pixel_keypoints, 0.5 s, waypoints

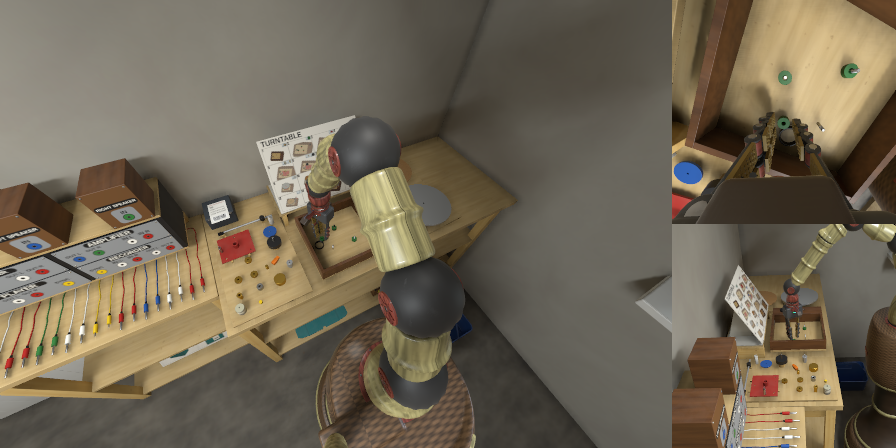R -56 40 1010, 0 60 80, 80 49 -36, 27. Base. Camera 899, 0 -59 -80

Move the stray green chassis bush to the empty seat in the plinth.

R484490516
